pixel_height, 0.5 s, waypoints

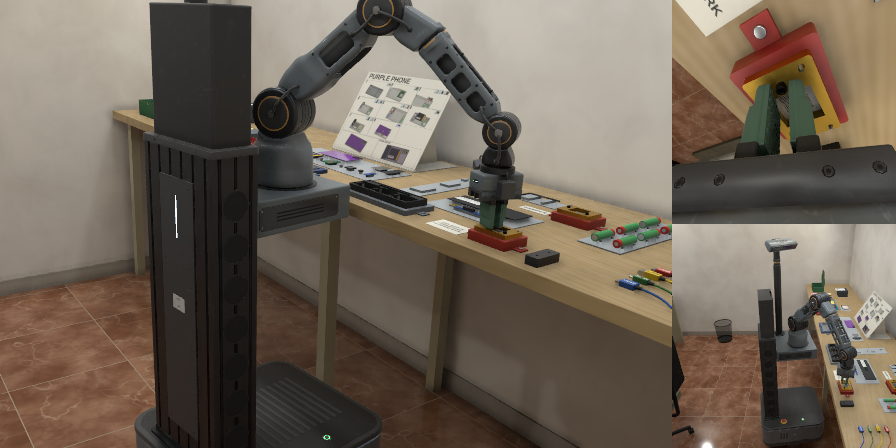R 340 378 1304, 0 100 0, 94 0 33, 12. Base. Camera 422, 1 29 96, 100 -4 0

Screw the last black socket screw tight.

R493219043500424500500
